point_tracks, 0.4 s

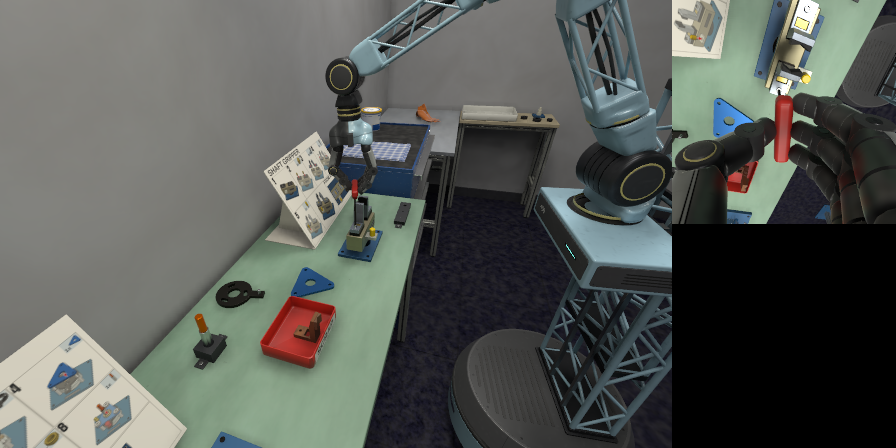R 53 -116 919, 11 87 48, 99 -7 -10, 12, tips 0 -19 176, 30 16 177, 0 16 177, -30 16 178. Camera 1511, -4 -85 -53
0: (350.3, 139.3, 0.861)
1: (348.1, 182.3, 0.920)
2: (359.5, 181.4, 0.917)
3: (0.000, -0.019, 0.176)
4: (0.030, 0.016, 0.177)
5: (0.000, 0.016, 0.177)
6: (-0.030, 0.016, 0.178)

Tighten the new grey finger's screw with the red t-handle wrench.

0: (349.3, 136.0, 0.855)
1: (350.0, 179.4, 0.913)
2: (356.9, 177.9, 0.916)
3: (0.000, 0.003, 0.166)
4: (0.030, 0.002, 0.172)
5: (0.000, 0.005, 0.173)
6: (-0.030, 0.003, 0.172)
